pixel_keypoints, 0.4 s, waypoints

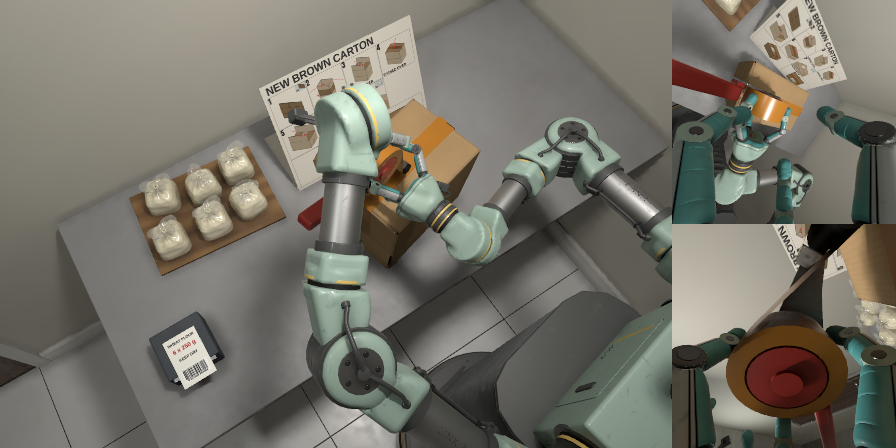R 74 -117 1018, -72 -63 29, -62 77 15, 99, tips 0 -54 147, 51 29 147, -52 29 146. L 45 -144 856, 11 -11 99, -31 -95 -7, 82, tips 0 49 147, 42 -25 147, -42 -24 146. Base. Camera 1252, 0 -40 -92

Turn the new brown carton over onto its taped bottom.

R629412514594328515561392502t499528496i467489495m539470489 L471417475480366477502463473t500503500i503498500m497498500 B500500500
